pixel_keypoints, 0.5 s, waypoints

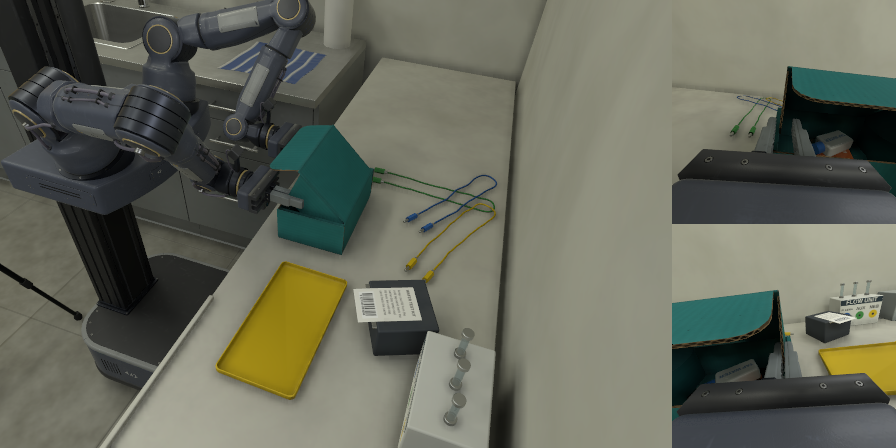R -79 -49 979, 93 30 -20, -35 62 -70, 2. L -38 -184 1136, 95 28 -17, -31 60 -74, 22. Base. Camera 720, 6 -75 -66

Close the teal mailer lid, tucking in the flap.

R413441499466459502460470497 L429341495464381496473368491 B500500500
